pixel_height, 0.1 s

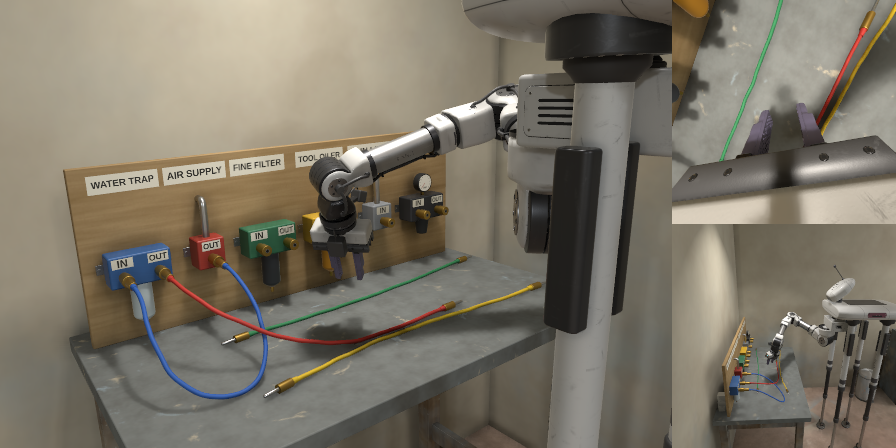R 11 366 1053, 12 92 37, 95 0 -31, 34. Base. Camera 488, -1 24 97, 100 4 0

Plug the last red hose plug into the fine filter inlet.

R374272110499519500500 B500500500
